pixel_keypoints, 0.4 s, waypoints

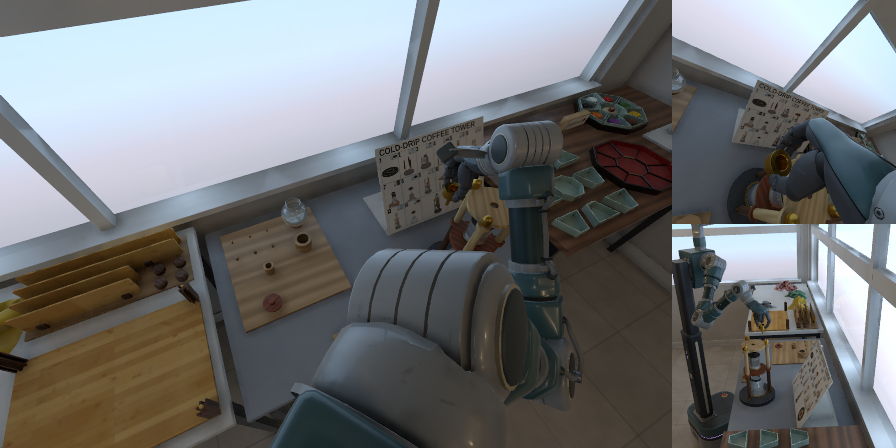R 260 -79 651, 0 60 80, 1 -80 60, 32, tips 15 22 124, 24 69 126, 6 69 125, -10 42 56, -22 42 51. Base. Head -61 53. Camera 846, 0 -60 -80

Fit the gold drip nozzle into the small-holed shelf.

R692363467665443479662425466t502517496i499491498m500493498r501500500l500500500 B500500500 E500500
